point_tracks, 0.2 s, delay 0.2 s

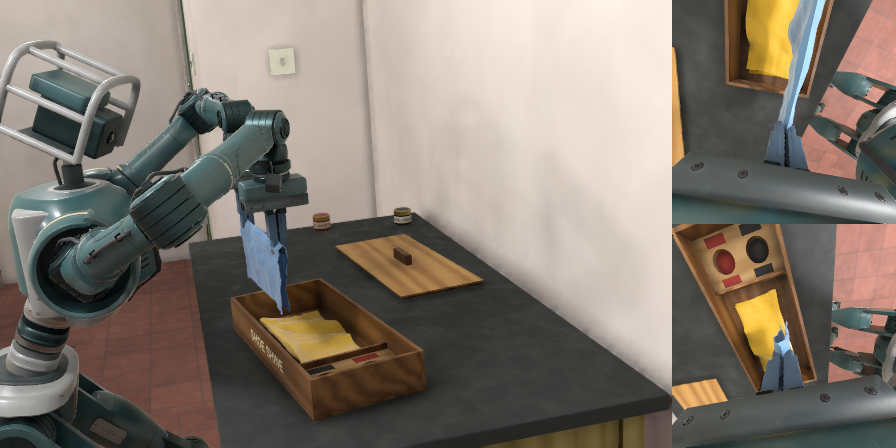R -101 40 1382, 7 96 28, -94 16 -31, 3. L -177 -6 1577, 7 96 27, -94 16 -32, 2. Base. Camera 605, -8 -96 -26
0: (270.8, 178.8, 1.349)
1: (283.6, 244.5, 1.385)
2: (271.2, 246.7, 1.378)
10: (240.2, 160.9, 1.544)
11: (240.9, 220.8, 1.573)
12: (251.8, 219.1, 1.580)
base: (0.000, 0.000, 0.000)

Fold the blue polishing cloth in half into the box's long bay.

0: (276.0, 210.2, 1.294)
1: (289.4, 278.1, 1.330)
2: (276.4, 280.8, 1.321)
10: (236.3, 188.6, 1.490)
11: (237.2, 250.2, 1.519)
12: (248.7, 247.9, 1.527)
